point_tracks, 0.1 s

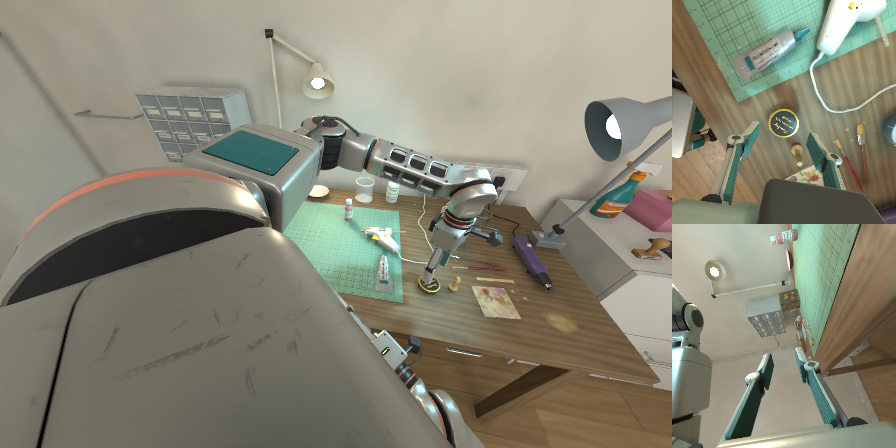R -2 190 524, -61 -51 61, 0 77 64, 38. L 287 130 649, 0 76 65, 73 -45 53, 80. Camera 605, 0 -77 -64
0: (370.3, 347.6, 0.451)
1: (334.1, 297.4, 0.506)
2: (334.2, 310.6, 0.543)
10: (447.7, 237.9, 0.571)
11: (442.4, 258.6, 0.675)
12: (425.4, 277.6, 0.622)

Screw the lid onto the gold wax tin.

0: (370.3, 347.7, 0.452)
1: (334.2, 297.4, 0.506)
2: (334.3, 310.6, 0.543)
10: (449.0, 235.2, 0.566)
11: (443.3, 256.7, 0.669)
12: (426.3, 275.6, 0.616)
